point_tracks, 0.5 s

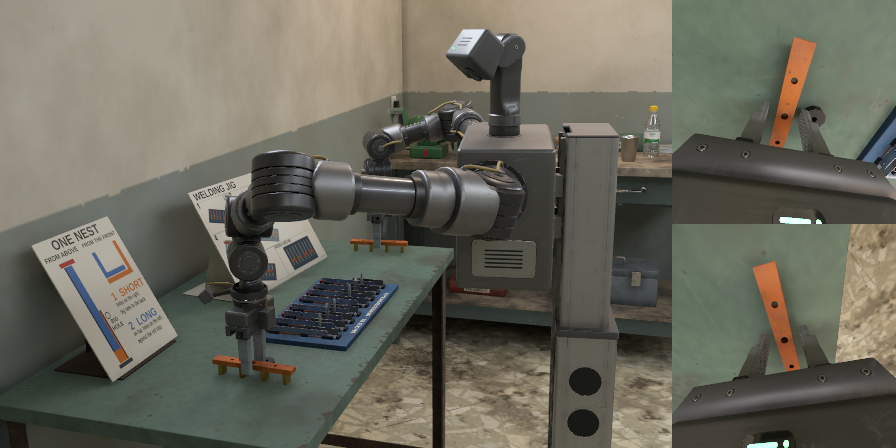R 125 49 2335, 3 97 25, 24 -25 94, 42. L -157 264 1521, 3 97 24, 38 -24 89, 42. Base. Camera 655, -3 -97 -24
0: (377.2, 199.8, 2.305)
1: (375.8, 242.9, 2.305)
2: (380.0, 237.1, 2.364)
10: (248.8, 302.3, 1.492)
11: (260.0, 355.6, 1.549)
12: (244.5, 368.5, 1.493)
base: (0.000, 0.000, 0.000)

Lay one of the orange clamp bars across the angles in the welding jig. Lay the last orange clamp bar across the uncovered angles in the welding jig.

0: (377.2, 200.0, 2.304)
1: (377.3, 241.1, 2.325)
2: (378.6, 239.2, 2.343)
10: (248.7, 302.3, 1.492)
11: (254.7, 359.9, 1.530)
12: (249.7, 364.0, 1.513)
